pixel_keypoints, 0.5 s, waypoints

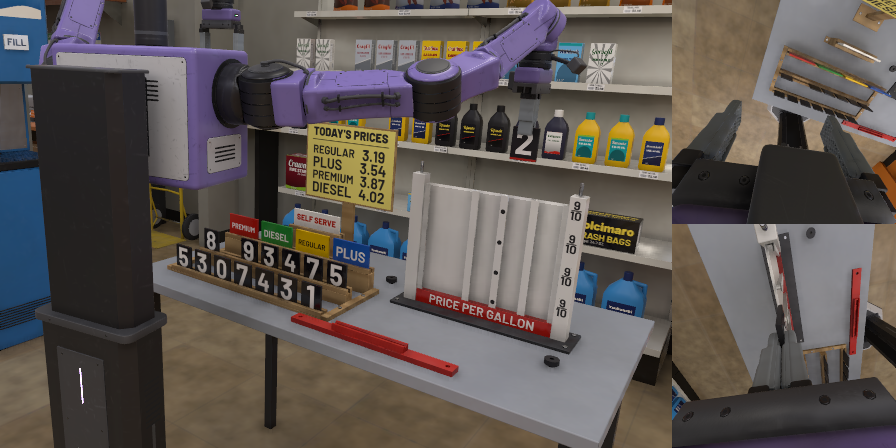R 394 -196 1233, -5 96 27, -58 19 -79, 5. L -312 -456 1625, -4 96 26, 91 14 -39, 94. Base. Camera 558, 4 -96 -26

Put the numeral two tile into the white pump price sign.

R729313484722402486718404482 L385181500403251500369249500
